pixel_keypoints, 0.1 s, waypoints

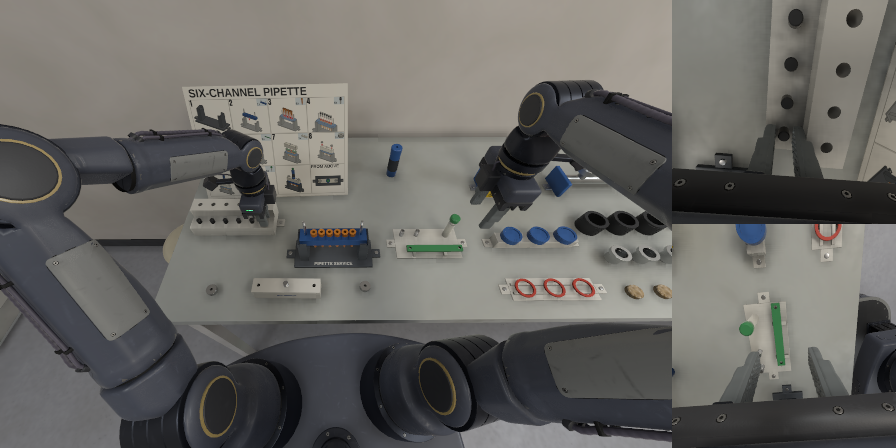R 294 -26 539, 0 56 83, 1 83 -56, 50. L -189 -15 708, 0 57 82, -1 -82 57, 17. Base. Head -6 55. Camera 1406, 0 -57 -82

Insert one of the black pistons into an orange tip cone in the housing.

R677414501 L417445503429483503427500503 B500500500 E500500
